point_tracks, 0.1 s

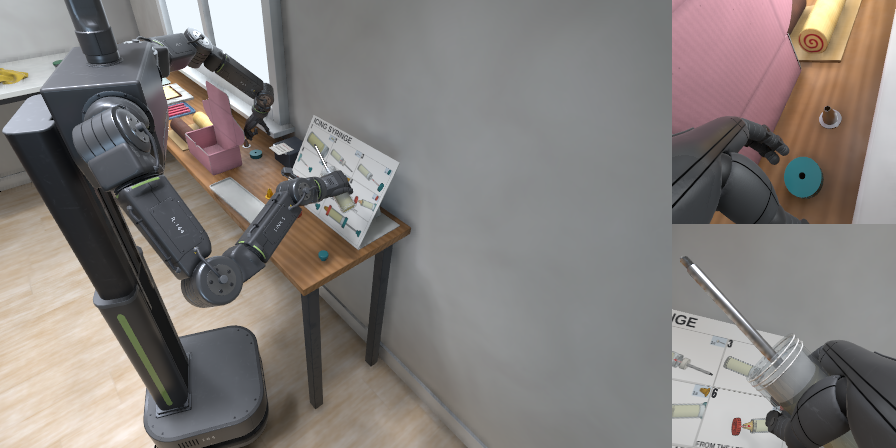R 4 -104 1103, 16 18 97, 84 -53 -4, 0, tips 13 30 102, 17 47 103, 4 35 98, -11 41 101, -24 55 91. L -318 -369 1624, 24 60 76, 97 -19 -16, 65, tips 12 0 105, 20 -78 105, 5 -78 105, -9 -34 55, -18 -33 50. Base. Camera 1725, 0 -77 -64
0: (329.1, 173.1, 0.986)
1: (333.4, 187.8, 1.103)
2: (339.4, 184.0, 1.103)
3: (0.013, 0.030, 0.102)
4: (0.017, 0.047, 0.103)
5: (0.004, 0.035, 0.098)
6: (-0.011, 0.041, 0.101)
7: (-0.024, 0.055, 0.091)
10: (246.4, 110.3, 1.532)
11: (268.1, 131.8, 1.617)
12: (248.8, 136.3, 1.631)
13: (0.012, 0.000, 0.105)
14: (0.020, -0.078, 0.105)
15: (0.005, -0.078, 0.105)
16: (-0.009, -0.034, 0.055)
17: (-0.018, -0.033, 0.050)
base: (0.000, 0.000, 0.000)

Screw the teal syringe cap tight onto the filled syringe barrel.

0: (329.0, 172.9, 0.986)
1: (333.4, 187.7, 1.103)
2: (339.4, 183.9, 1.102)
3: (0.013, 0.051, 0.094)
4: (0.017, 0.037, 0.100)
5: (0.004, 0.034, 0.097)
6: (-0.011, 0.042, 0.101)
7: (-0.023, 0.054, 0.091)
10: (246.5, 117.2, 1.545)
11: (265.5, 139.0, 1.637)
12: (246.0, 140.1, 1.649)
17: (-0.018, -0.033, 0.049)
